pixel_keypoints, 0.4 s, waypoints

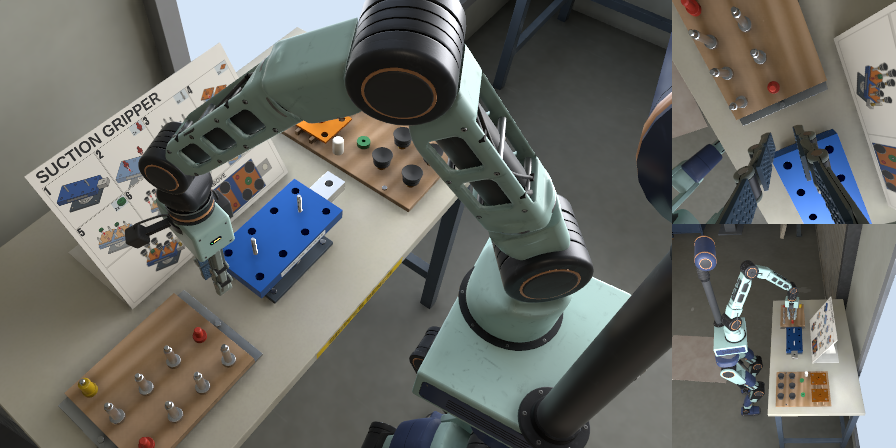R -194 82 967, 1 58 81, -67 -60 44, 28. Base. Camera 1794, 0 -57 -82

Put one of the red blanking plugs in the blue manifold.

R343586532369652532348628527 B500500500
